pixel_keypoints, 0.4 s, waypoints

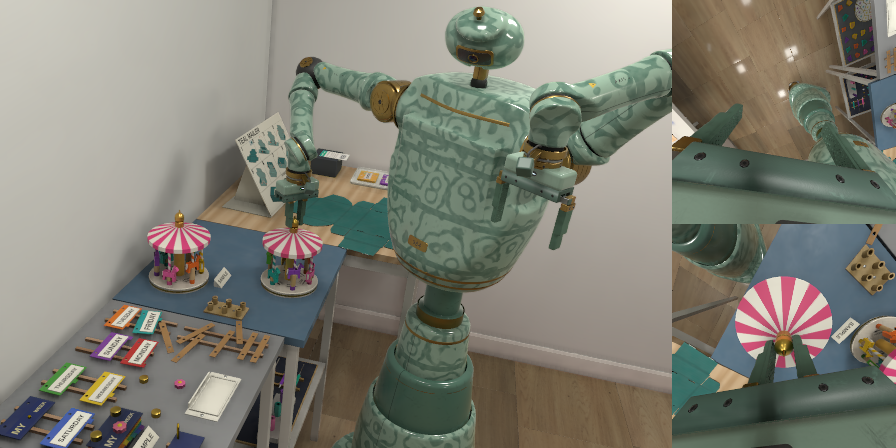R -114 -7 1779, -11 90 42, -80 17 -57, 24. L 329 7 1130, -11 90 42, -65 -38 66, 110. Base. Camera 948, 11 -90 -42

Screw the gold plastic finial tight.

R461436501466494503449499498 L703408500 B500500500
